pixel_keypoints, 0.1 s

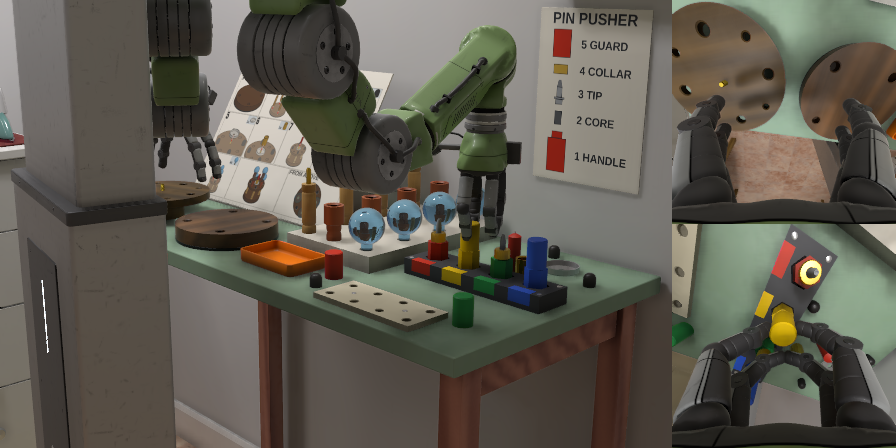R 216 9 1414, 0 97 25, 33 -24 91, 21, tips 18 -19 145, 18 18 145, -18 5 141, -18 -4 141. L -283 -103 1740, 0 97 25, 77 16 -62, 126, tips 18 74 147, 18 -74 147, -18 -74 147, -18 74 147. Base. Camera 448, 0 -97 -25

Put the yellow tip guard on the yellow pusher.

R646386500642507504645501494t501534481i500453469m500469477r500532477 L343318500 B500500500
